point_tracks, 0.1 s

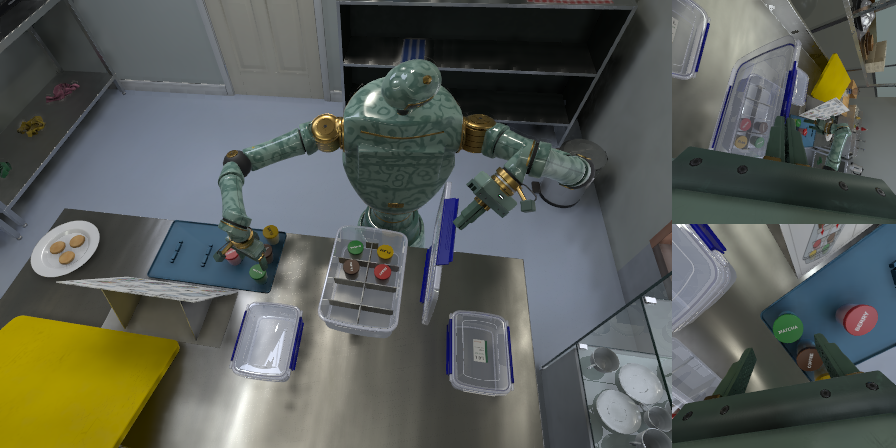R -263 118 1240, 7 58 81, -85 -39 35, 79. L 297 -3 929, -64 68 36, -76 -47 -45, 2. Base. Camera 1204, -7 -57 -82
0: (242.5, 239.5, 1.142)
1: (264.7, 266.6, 1.222)
2: (240.5, 253.5, 1.257)
10: (499.4, 186.1, 0.885)
11: (456.7, 219.7, 0.924)
12: (462.3, 224.1, 0.933)
base: (0.000, 0.000, 0.000)

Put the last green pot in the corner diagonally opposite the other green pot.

0: (244.4, 245.5, 1.176)
1: (265.3, 271.3, 1.256)
2: (242.6, 258.8, 1.290)
10: (499.3, 186.1, 0.885)
11: (456.8, 219.8, 0.924)
12: (462.0, 223.9, 0.933)
